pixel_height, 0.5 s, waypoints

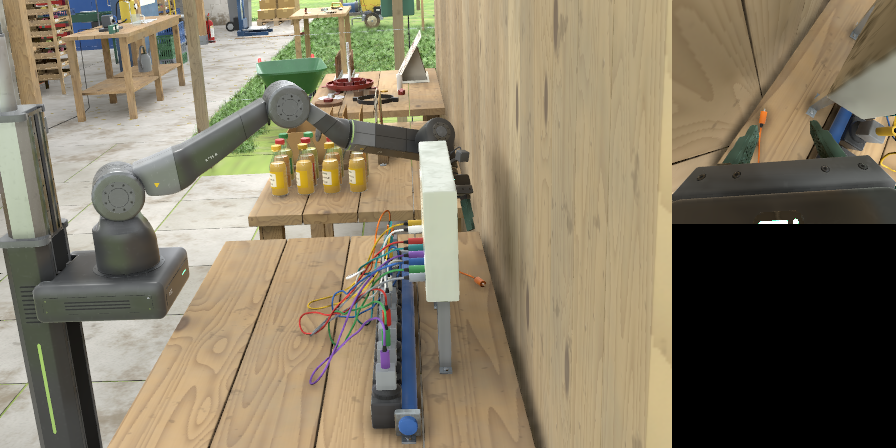R 238 651 1934, 14 86 -50, -84 -17 -51, 71. Base. Camera 794, -2 31 95, 100 7 0

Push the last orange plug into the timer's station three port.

R464249085515528486500 B500500500
